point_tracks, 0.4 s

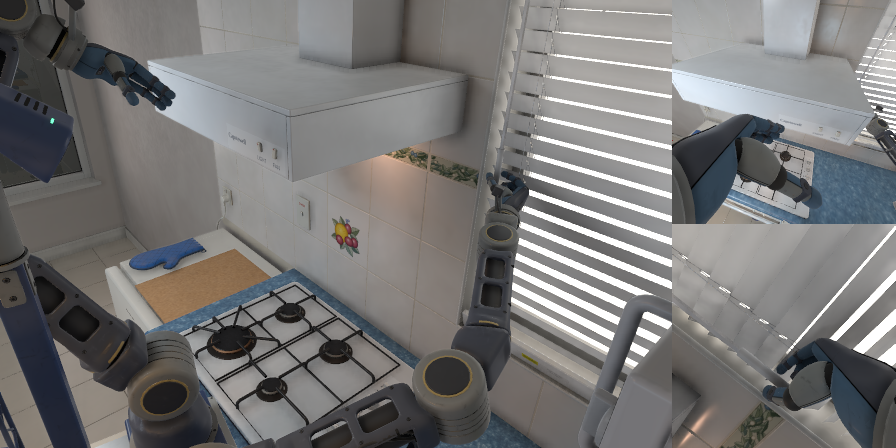R 351 -103 1035, -27 -67 69, 96 -13 25, 12, tips 13 22 104, 13 56 105, 6 37 62, -8 34 55. L -296 -203 767, 71 70 7, -21 30 -93, 81, tips 13 10 103, 18 -89 104, 3 -89 105, -11 -90 102. Camera 1041, 1 -88 -47
0: (527.5, 211.3, 0.952)
1: (490.7, 176.0, 1.031)
2: (503.6, 174.5, 1.039)
3: (0.013, 0.022, 0.104)
4: (0.013, 0.056, 0.105)
5: (0.006, 0.037, 0.062)
6: (-0.008, 0.034, 0.055)
10: (95.0, 42.4, 0.759)
11: (131.7, 98.5, 0.720)
12: (167.4, 95.1, 0.813)
13: (0.013, 0.010, 0.103)
14: (0.018, -0.089, 0.104)
15: (0.003, -0.089, 0.105)
16: (-0.011, -0.090, 0.102)

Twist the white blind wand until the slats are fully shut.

0: (527.8, 211.2, 0.952)
1: (491.1, 176.1, 1.032)
2: (502.3, 174.7, 1.039)
3: (0.013, 0.027, 0.104)
4: (0.013, 0.052, 0.105)
10: (94.7, 42.4, 0.759)
11: (131.4, 98.5, 0.720)
12: (167.2, 95.1, 0.813)
